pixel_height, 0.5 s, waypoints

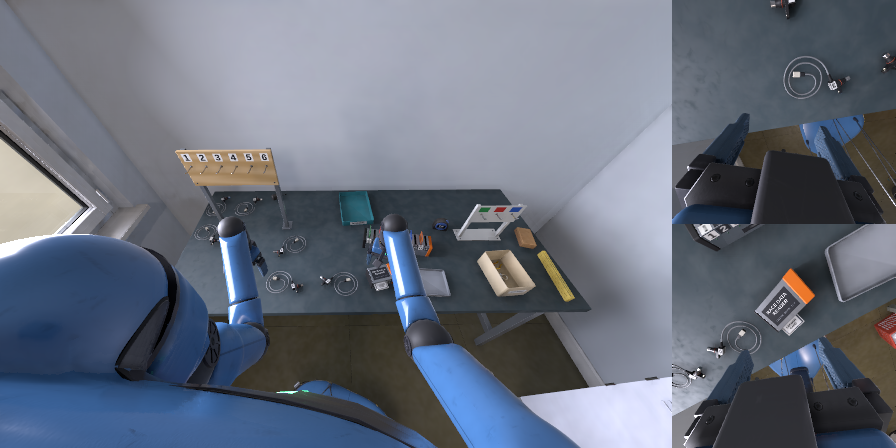R 175 737 444, 0 100 0, 93 0 -36, 94. L -313 736 433, 0 100 0, 93 0 -36, 94. Base. Camera 918, 0 75 66, 100 0 0

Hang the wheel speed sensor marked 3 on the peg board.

R381264182500500500500 L251266182500500500500 B522478500
